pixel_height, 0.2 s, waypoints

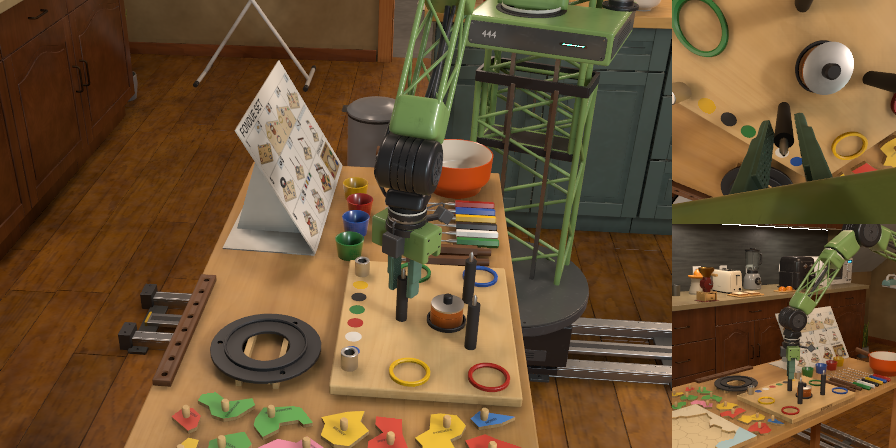R 117 807 1211, 0 100 0, 75 0 -67, 28. Base. Camera 885, 0 49 87, 100 0 0

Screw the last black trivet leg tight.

R402291078500508500472 B500500500
